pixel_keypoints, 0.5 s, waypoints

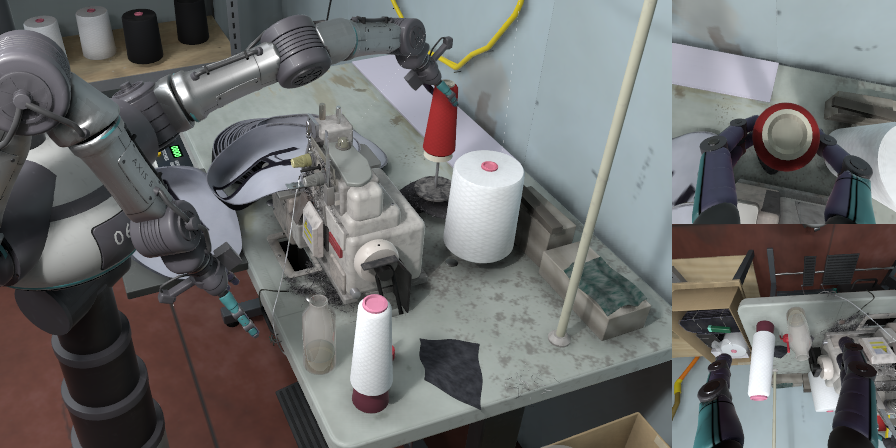R -126 108 971, 41 59 69, -41 -56 72, 83, tips 0 -50 96, 8 49 97, -8 49 97. L 199 -234 1343, 53 44 72, 48 55 -69, 39, tips 0 27 96, 8 -23 97, -8 -25 96. Camera 883, 0 -79 -61

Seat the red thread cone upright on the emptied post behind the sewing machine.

R355544500 L574298529611360532597344523t500477494i500517496m500518496
